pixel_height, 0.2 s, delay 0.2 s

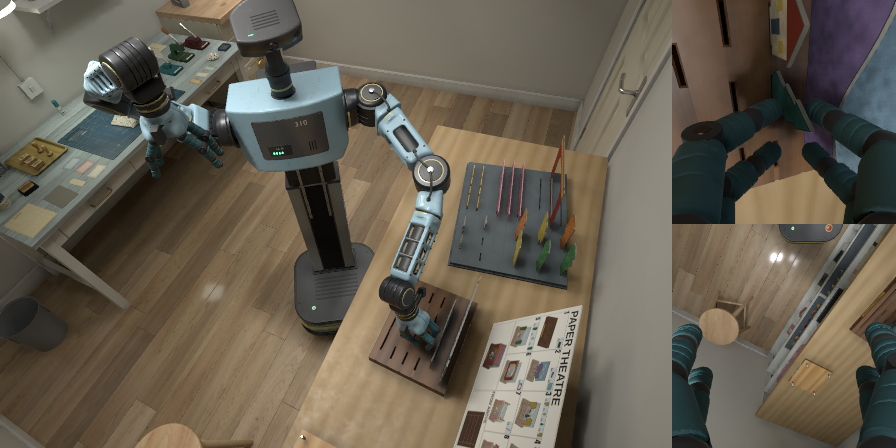R -383 533 601, 0 100 0, 100 0 8, 112, tips 19 -66 131, 19 66 131, -19 66 131, -19 -66 131. L 102 1083 405, 30 94 -18, 82 -35 -46, 16, tips 19 23 131, 19 -9 131, -19 -10 131, -19 22 131. Base. Camera 1162, -10 79 60, 99 13 0

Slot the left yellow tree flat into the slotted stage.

R186160630500500500500i500500500m500500500 L422333106500500500501t500500499i500500500m500500500r500500500 B500500500
